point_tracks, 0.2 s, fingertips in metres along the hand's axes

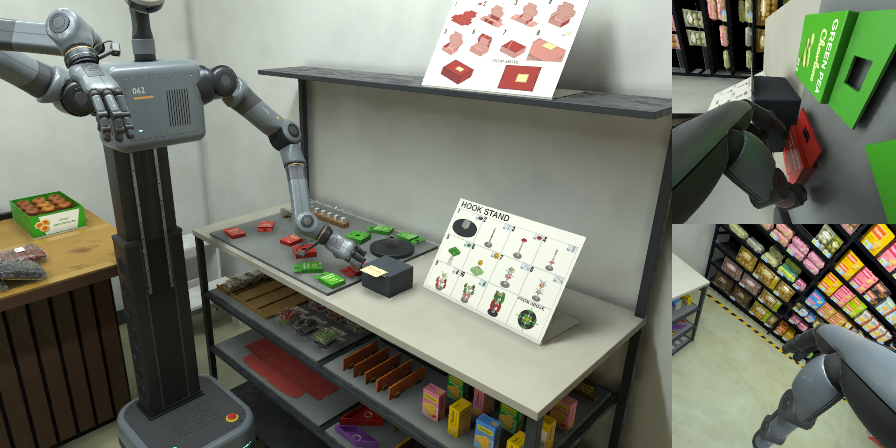R -462 -195 1152, 1 94 35, 67 25 -69, 96, tips 17 -13 122, 29 106 123, 6 107 125, -18 107 121. L 78 134 1834, 64 52 57, -57 -18 80, 40, tips 17 -8 123, 27 -85 125, 6 -44 75, -13 -40 67. Base. Camera 806, -1 -94 -35
0: (102.1, 68.6, 1.110)
1: (100.6, 125.0, 1.192)
2: (122.9, 132.5, 1.112)
3 thumb: (0.017, -0.013, 0.122)
4 index: (0.029, 0.106, 0.123)
5 middle: (0.006, 0.107, 0.125)
6 ring: (-0.018, 0.107, 0.121)
10: (335.4, 245.7, 1.765)
11: (353.2, 261.6, 1.858)
12: (364.2, 265.9, 1.810)
13 thumb: (0.017, -0.008, 0.123)
14 index: (0.027, -0.085, 0.125)
15 middle: (0.006, -0.044, 0.075)
16 ring: (-0.013, -0.040, 0.067)
base: (0.000, 0.000, 0.000)

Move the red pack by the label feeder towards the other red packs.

0: (102.1, 68.5, 1.110)
1: (100.7, 124.9, 1.192)
2: (122.9, 132.5, 1.112)
10: (335.2, 247.8, 1.767)
11: (353.5, 263.9, 1.857)
12: (363.4, 267.8, 1.814)
13 thumb: (0.017, -0.011, 0.123)
14 index: (0.027, -0.080, 0.125)
15 middle: (0.006, -0.044, 0.076)
